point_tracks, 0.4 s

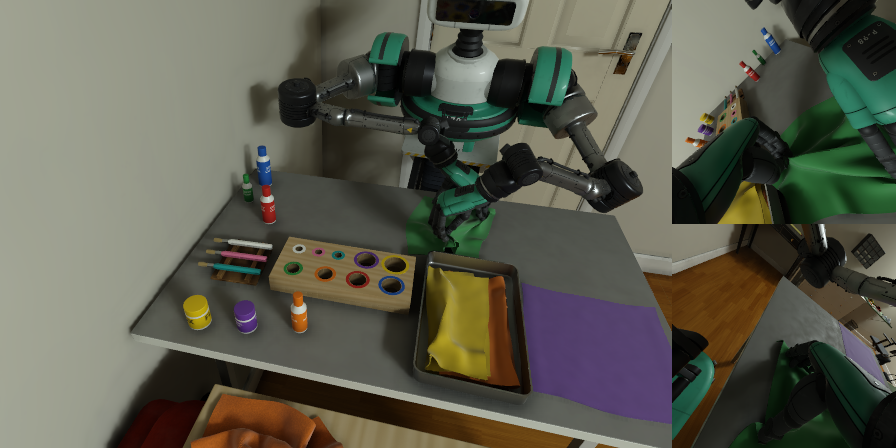R 317 -45 1063, -1 79 61, 93 23 -29, 96, tips 15 -17 121, 21 109 123, 4 95 125, -13 105 123, -29 99 105. L 250 15 928, -1 79 61, 96 19 -23, 0, tips 12 -48 121, 20 -55 126, 4 -57 126, -13 -49 121, -28 -51 110. Base. Camera 630, 1 -79 -61
0: (468.8, 163.8, 0.990)
1: (436.6, 200.4, 1.080)
2: (482.8, 210.2, 1.047)
3: (0.015, -0.017, 0.121)
4: (0.021, 0.109, 0.123)
5: (0.004, 0.095, 0.125)
6: (-0.013, 0.105, 0.123)
7: (-0.029, 0.099, 0.105)
10: (457.3, 184.1, 0.854)
11: (451.7, 230.5, 0.926)
12: (442.6, 228.8, 0.931)
13: (0.012, -0.048, 0.121)
14: (0.020, -0.055, 0.126)
15: (0.004, -0.057, 0.126)
16: (-0.013, -0.049, 0.121)
17: (-0.028, -0.051, 0.110)
base: (0.000, 0.000, 0.000)

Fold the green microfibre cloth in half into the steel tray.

0: (469.7, 165.9, 0.992)
1: (437.0, 201.8, 1.082)
2: (483.1, 212.0, 1.050)
3: (0.015, -0.013, 0.123)
4: (0.021, 0.107, 0.124)
5: (0.004, 0.117, 0.122)
6: (-0.012, 0.106, 0.122)
7: (-0.028, 0.105, 0.102)
10: (457.9, 184.2, 0.854)
11: (452.2, 230.7, 0.925)
12: (443.0, 229.0, 0.930)
13: (0.020, -0.076, 0.105)
14: (0.020, -0.034, 0.116)
15: (0.005, -0.044, 0.120)
16: (-0.013, -0.050, 0.121)
